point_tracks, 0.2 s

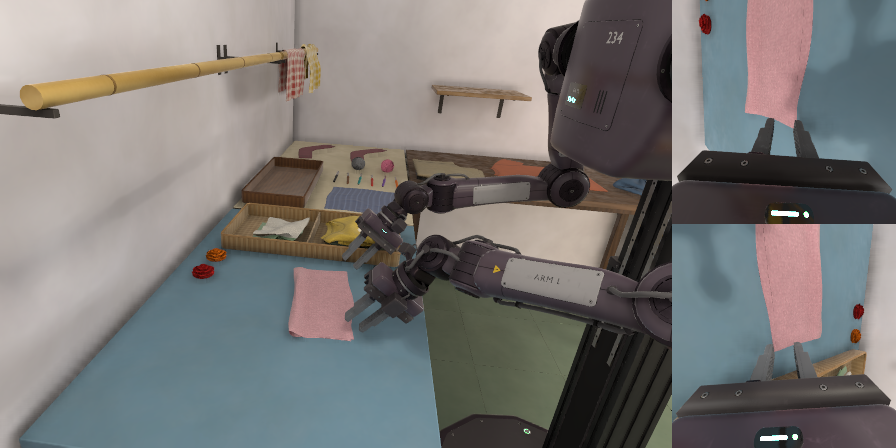R 41 87 1059, -67 73 16, -74 -62 -28, 27. L 42 186 837, -67 61 41, 73 62 28, 27. Base. Camera 547, 6 -91 -40
0: (385.0, 223.1, 1.040)
1: (358.4, 264.2, 1.065)
2: (344.4, 252.8, 1.052)
10: (402.4, 284.7, 0.787)
11: (365.5, 325.6, 0.843)
12: (347.9, 312.1, 0.830)
base: (0.000, 0.000, 0.000)

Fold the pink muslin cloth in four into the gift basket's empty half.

0: (385.2, 216.4, 1.031)
1: (361.6, 259.6, 1.059)
2: (345.8, 248.3, 1.045)
10: (402.7, 276.6, 0.778)
11: (369.3, 320.3, 0.836)
12: (349.4, 306.8, 0.823)
